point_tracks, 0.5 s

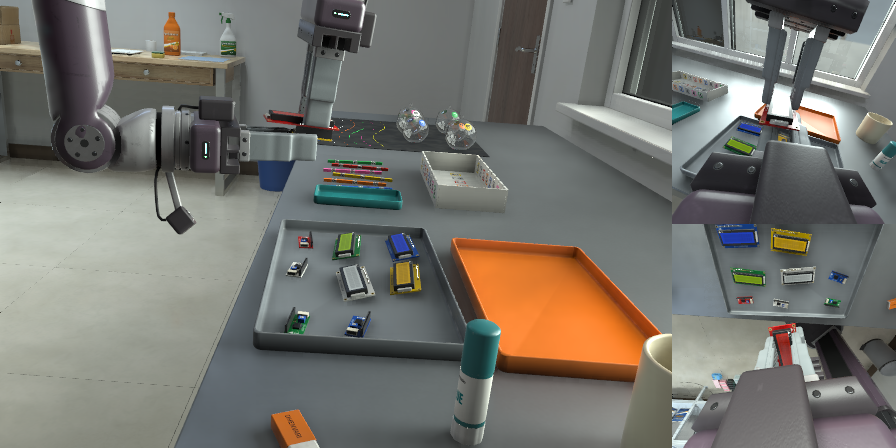R -24 -124 689, -17 93 33, 21 37 -91, 23. L -36 -88 690, 97 1 24, 22 32 -92, 18. Camera 1105, 7 -95 -32
0: (332.4, -1.9, 0.649)
1: (310.2, 107.3, 0.709)
2: (317.3, 115.2, 0.670)
10: (191.5, 139.4, 0.662)
11: (305.3, 147.2, 0.672)
12: (299.4, 140.3, 0.707)

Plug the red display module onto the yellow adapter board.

0: (328.8, -13.6, 0.646)
1: (311.9, 99.7, 0.695)
2: (315.3, 103.0, 0.677)
10: (191.8, 137.2, 0.661)
11: (304.4, 140.9, 0.679)
12: (301.2, 137.4, 0.697)
